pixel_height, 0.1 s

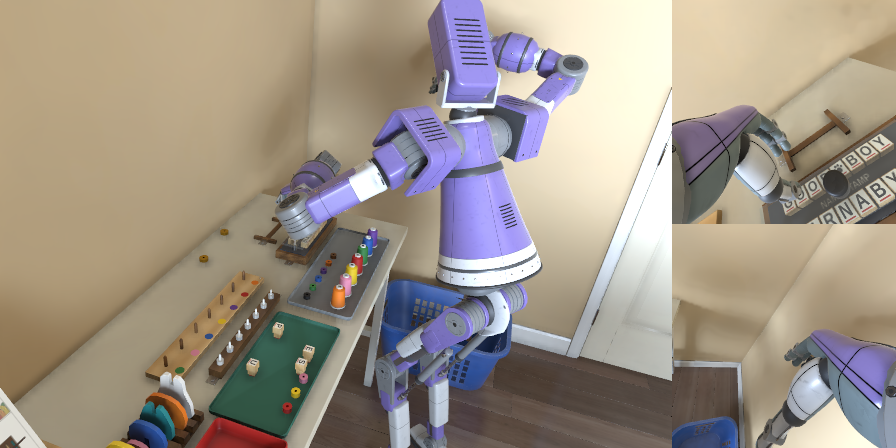R 421 452 1816, 0 100 0, -59 0 80, 96, tips 15 -12 123, 21 106 124, 4 106 125, -13 107 122. L -75 779 1460, 0 100 0, 93 0 -37, 44, tips 15 -17 125, 24 -76 125, 6 -76 125, -10 -40 65. Base. Camera 893, 4 48 87, 100 -8 0

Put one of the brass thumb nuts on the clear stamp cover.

R443094441 L276215114500505500500t500500500i500500500m500500500r500500500 B500500500
